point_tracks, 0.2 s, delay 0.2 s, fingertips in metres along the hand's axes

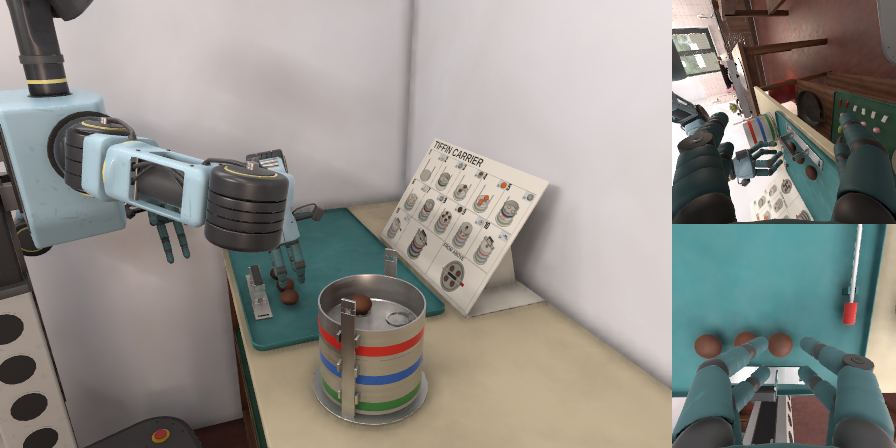R -95 99 938, 14 90 41, 30 36 -88, 32, tips 19 -24 131, 19 24 131, -19 24 131, -19 -24 131. L -368 30 1033, 39 70 -60, 0 65 76, 112, tips 19 66 131, 19 -66 131, -19 -66 131, -19 66 131. Base. Camera 523, -1 -93 -38
0: (276.7, 218.4, 0.888)
1: (285.4, 266.6, 0.961)
2: (290.8, 278.2, 0.915)
3 thumb: (0.019, -0.024, 0.131)
4 index: (0.019, 0.024, 0.131)
5 middle: (-0.019, 0.024, 0.131)
6 ring: (-0.019, -0.024, 0.131)
10: (161.0, 200.5, 1.106)
11: (177.4, 254.4, 1.083)
12: (161.1, 217.0, 0.984)
13 thumb: (0.019, 0.066, 0.131)
14 index: (0.019, -0.066, 0.131)
15 middle: (-0.019, -0.066, 0.131)
16 ring: (-0.019, 0.066, 0.131)
base: (0.000, 0.000, 0.000)

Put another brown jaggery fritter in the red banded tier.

0: (275.0, 220.4, 0.895)
1: (283.7, 267.8, 0.968)
2: (289.4, 279.5, 0.922)
6 ring: (-0.019, -0.023, 0.131)
10: (161.0, 200.6, 1.106)
11: (177.3, 254.5, 1.083)
12: (161.0, 217.0, 0.983)
